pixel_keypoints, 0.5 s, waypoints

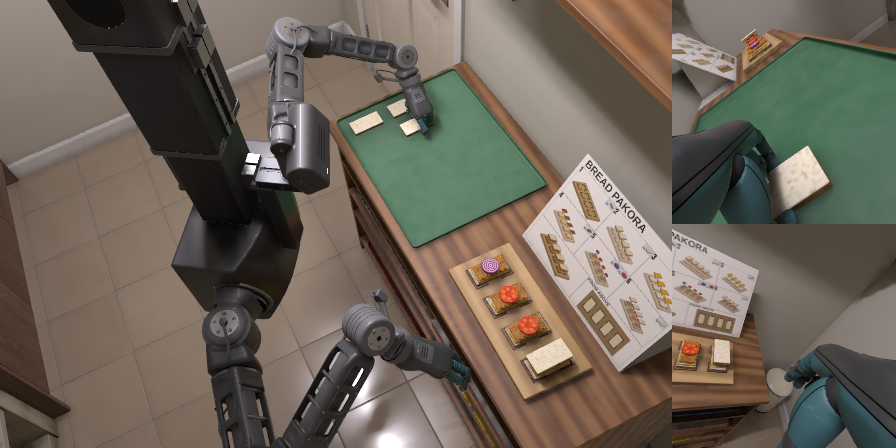R 188 280 1304, 14 52 84, 97 10 -23, 96, tips 15 -12 123, 21 106 124, 4 106 125, -13 107 122. L 248 -296 2047, 15 51 85, -42 -75 52, 28, tips 15 -17 108, 16 -76 107, 6 -44 71, -10 -41 63. Base. Camera 2404, -14 -52 -84

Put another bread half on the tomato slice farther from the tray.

R594680500 L580310477579343477586356479t501496498i500504500m500500495r500499496
